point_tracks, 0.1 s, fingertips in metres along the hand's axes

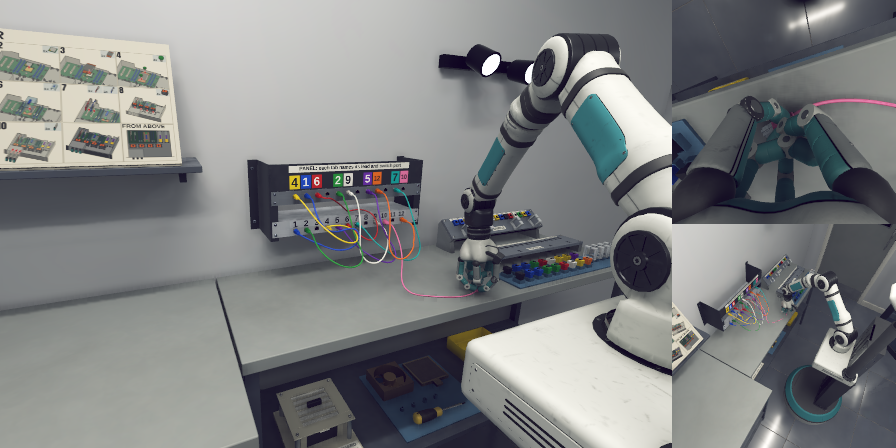R 399 184 980, 8 98 17, -67 -7 74, 6, tips 0 -3 137, -14 4 115, 5 11 138, -7 16 140, 21 7 89. Base. Camera 1308, 2 -96 -27
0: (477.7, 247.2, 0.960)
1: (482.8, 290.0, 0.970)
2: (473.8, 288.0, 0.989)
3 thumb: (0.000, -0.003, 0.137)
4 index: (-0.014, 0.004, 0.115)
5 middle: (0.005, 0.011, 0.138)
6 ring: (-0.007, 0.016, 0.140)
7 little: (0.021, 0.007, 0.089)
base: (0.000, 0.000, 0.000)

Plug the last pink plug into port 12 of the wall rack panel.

0: (477.3, 247.4, 0.958)
1: (481.4, 290.0, 0.971)
2: (474.4, 288.5, 0.986)
3 thumb: (0.000, 0.015, 0.120)
4 index: (-0.019, 0.006, 0.107)
5 middle: (0.001, -0.002, 0.129)
6 ring: (-0.002, 0.002, 0.132)
7 little: (0.020, 0.006, 0.093)
